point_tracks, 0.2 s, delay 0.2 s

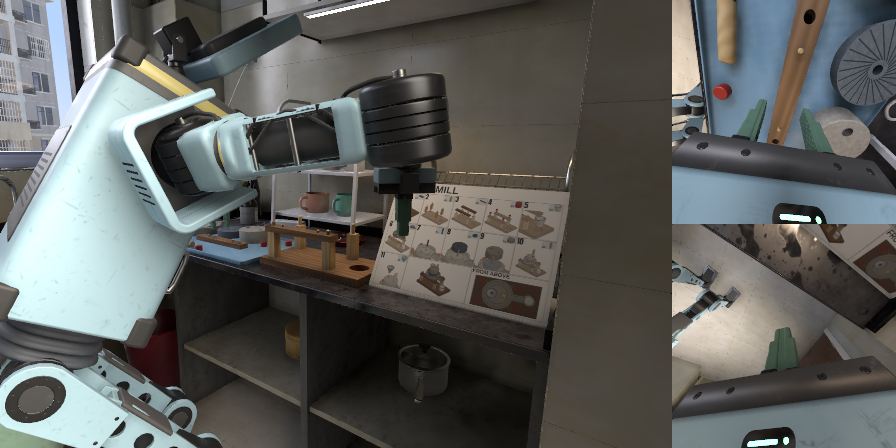R 132 10 790, 1 98 20, 99 -3 12, 0. L -422 5 1453, -1 98 19, 58 -15 80, 48. Base. Camera 363, 1 -98 -19
0: (403.4, 167.1, 0.767)
1: (396.8, 228.4, 0.789)
2: (406.6, 228.1, 0.792)
10: (217.3, 191.4, 1.430)
11: (226.3, 222.9, 1.480)
12: (211.1, 225.7, 1.426)
base: (0.000, 0.000, 0.000)

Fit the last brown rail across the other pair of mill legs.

0: (403.4, 167.2, 0.767)
1: (396.7, 228.5, 0.789)
2: (406.6, 228.2, 0.792)
10: (217.5, 192.8, 1.432)
11: (226.6, 224.2, 1.482)
12: (211.3, 227.1, 1.428)
